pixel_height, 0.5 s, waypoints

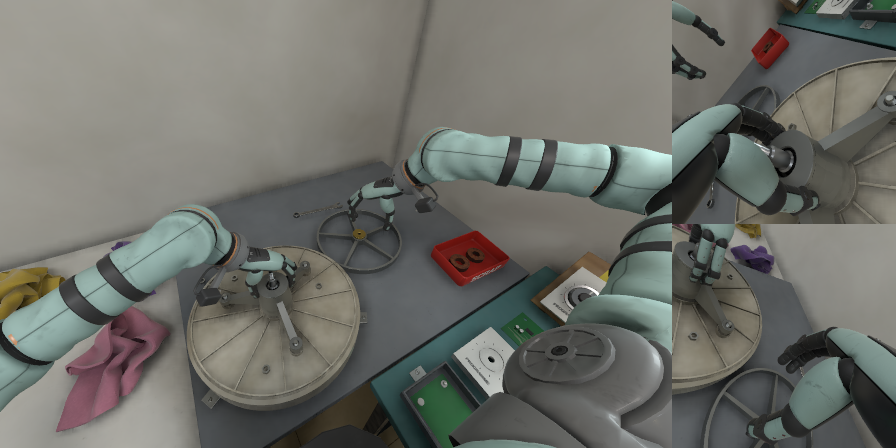R 89 369 412, 0 100 0, -90 0 43, 59, tips 13 3 105, 20 75 105, 6 75 105. L -105 447 294, 1 100 0, -88 0 -47, 52, tips 13 -6 104, 20 -71 106, 4 -71 105. Base. Head -30 38. Camera 561, 3 68 73, 100 -4 0

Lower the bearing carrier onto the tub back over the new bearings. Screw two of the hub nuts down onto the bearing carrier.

R369220192500500500501t500499500i500500500m500500500 L273287110500499500487t500495500i500502500m500502500 B500500500 E499500
